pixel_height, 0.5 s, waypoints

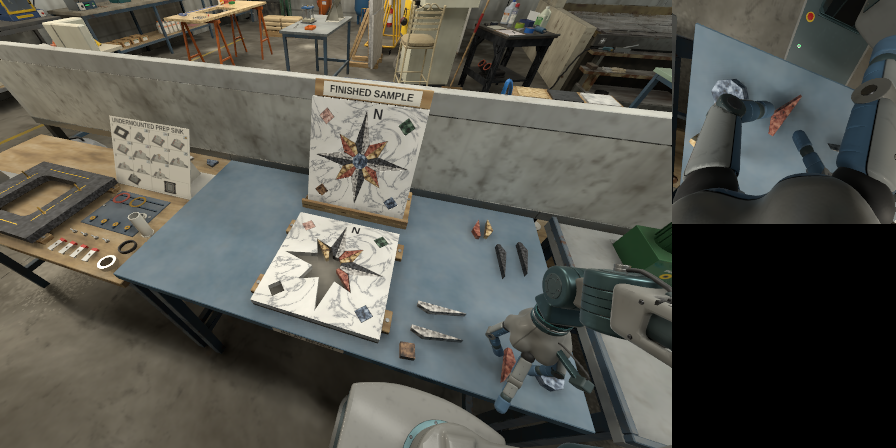R 406 638 174, 5 99 -14, -75 13 65, 42, tips 0 -30 157, 124 0 138, 0 31 157, -124 0 138. Base. Camera 693, 0 73 68, 100 0 0

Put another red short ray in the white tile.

R515352046511467507499t500501500i500500500m500500500r500500500 B500500500
